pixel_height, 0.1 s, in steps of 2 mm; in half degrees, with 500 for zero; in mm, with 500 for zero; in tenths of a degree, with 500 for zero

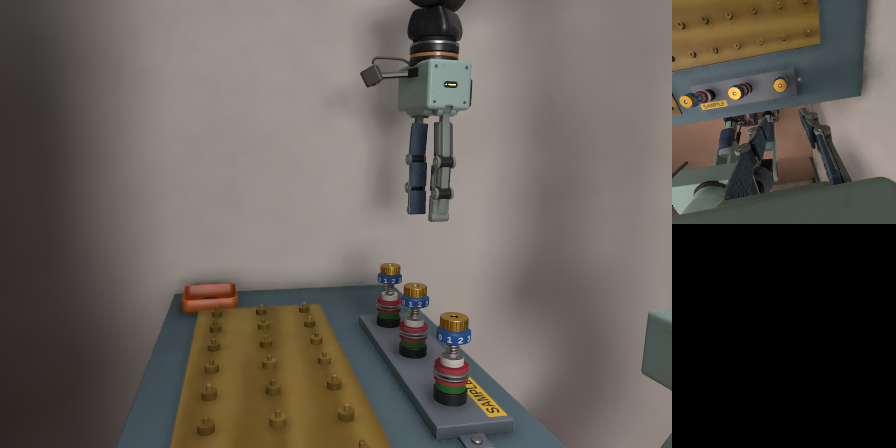R 127 85 688, 0 100 0, -29 0 96, 53. Base. Camera 1125, 0 17 99, 100 -1 0

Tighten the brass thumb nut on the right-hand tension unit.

done
